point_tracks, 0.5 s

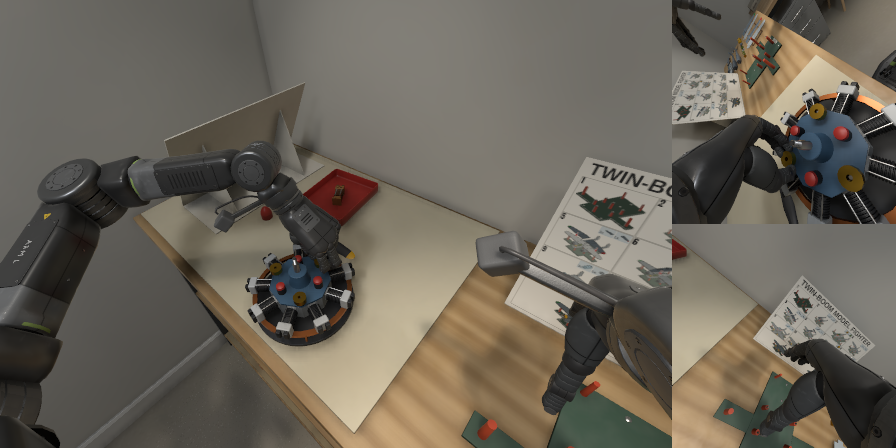R 241 132 309, 8 73 68, 67 -54 51, 96, tips 15 -12 123, 21 106 124, 4 106 125, -13 107 122, -28 104 102. L -33 72 603, 14 56 82, -75 -48 45, 18, tips 15 -29 124, 24 -62 125, 7 -62 125, -10 -43 56, -22 -42 51. Base. Camera 1398, -8 -73 -68
0: (641.9, 281.2, 0.227)
1: (553.1, 399.0, 0.279)
2: (583.8, 312.2, 0.338)
3: (0.015, -0.012, 0.123)
4: (0.021, 0.106, 0.124)
5: (0.004, 0.106, 0.125)
6: (-0.013, 0.107, 0.122)
7: (-0.028, 0.104, 0.102)
10: (305.5, 226.3, 0.505)
11: (311.9, 254.3, 0.612)
12: (325.6, 264.3, 0.595)
13: (0.015, -0.029, 0.124)
14: (0.024, -0.062, 0.125)
15: (0.007, -0.062, 0.125)
16: (-0.010, -0.043, 0.056)
17: (-0.022, -0.042, 0.051)
base: (0.000, 0.000, 0.000)

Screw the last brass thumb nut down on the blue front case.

0: (642.8, 281.1, 0.227)
1: (553.6, 399.1, 0.279)
2: (584.3, 312.1, 0.338)
10: (304.4, 226.7, 0.505)
11: (311.5, 253.2, 0.614)
12: (326.1, 266.1, 0.592)
13: (0.015, -0.026, 0.124)
14: (0.024, -0.065, 0.125)
15: (0.007, -0.065, 0.125)
16: (-0.011, -0.043, 0.056)
17: (-0.021, -0.042, 0.051)
